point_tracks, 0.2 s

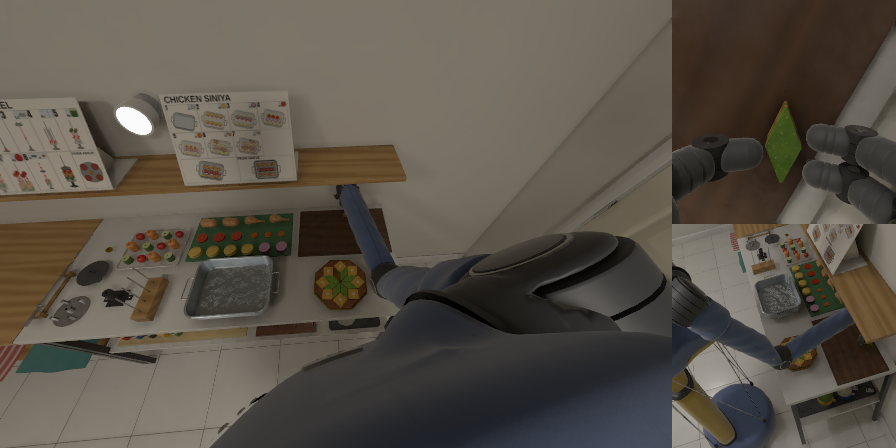R 68 -72 1211, 0 62 79, -43 -71 56, 31, tips 0 -27 158, 15 26 160, -15 26 160. Base. Head -29 52. Camera 949, 0 -62 -79
0: (348.6, 193.7, 1.116)
1: (349.7, 212.9, 1.196)
2: (345.3, 206.6, 1.225)
3: (0.000, -0.027, 0.158)
4: (0.015, 0.026, 0.160)
5: (-0.015, 0.026, 0.160)
base: (0.000, 0.000, 0.000)
head: (-0.500, 0.900)

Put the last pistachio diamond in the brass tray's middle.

0: (348.8, 194.6, 1.122)
1: (349.8, 213.7, 1.202)
2: (345.5, 207.4, 1.231)
3: (0.000, -0.028, 0.158)
head: (-0.498, 0.900)
